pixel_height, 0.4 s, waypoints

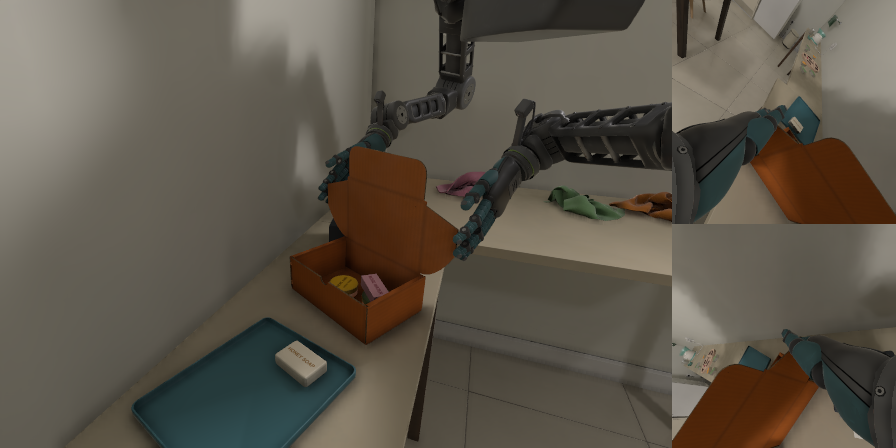R 59 215 745, 13 33 -94, -88 47 4, 28, tips 56 104 74, 26 140 101, 4 154 102, -17 145 97. L 183 215 598, -90 34 29, 10 -47 88, 29, tips 56 -104 74, 27 -143 97, 4 -153 102, -18 -145 98. Base. Camera 419, 0 40 92, 100 0 0

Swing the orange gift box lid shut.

R361182198500500500501t500500500i500504494m500500500r500500500 L429204198500500500501t500500500i500500500m500500500r500500500 B500500500
